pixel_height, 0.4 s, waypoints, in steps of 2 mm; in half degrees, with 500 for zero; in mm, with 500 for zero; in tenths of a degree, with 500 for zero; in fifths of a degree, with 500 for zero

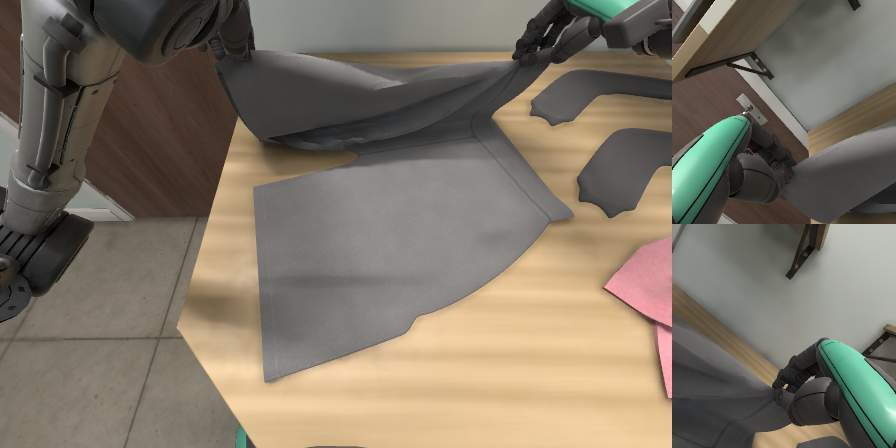R 281 198 400, -9 88 46, -17 -47 86, 0, tips 16 47 122, 21 58 126, 4 55 125, -12 51 122, -27 53 109. L -108 152 326, -8 88 46, 15 47 -87, 0, tips 12 -47 121, 22 -53 126, 3 -56 126, -12 -48 121, -28 -50 110. Base. Head 0 42. Camera 1136, 0 86 51, 100 0 0

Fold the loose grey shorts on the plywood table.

R526059468t503523487i498481493m501492496r500501500l500500500 L244051491500500500501t507476487i498518492m501512494l500499500 B500500500
